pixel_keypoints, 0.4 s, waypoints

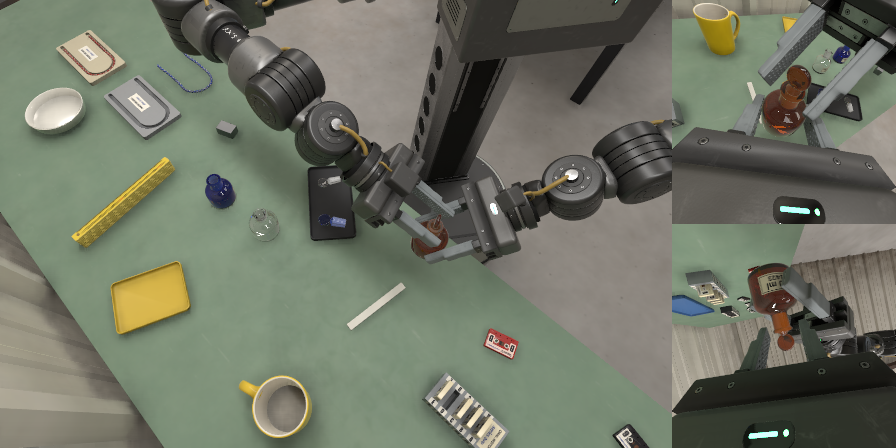R 148 2 581, 78 58 23, 49 -80 35, 41. L 146 23 625, -85 34 41, -14 -88 45, 54. Camera 707, -2 -45 -89

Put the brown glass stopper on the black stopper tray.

R520454568591519479603467486 L668480500586494496596548504
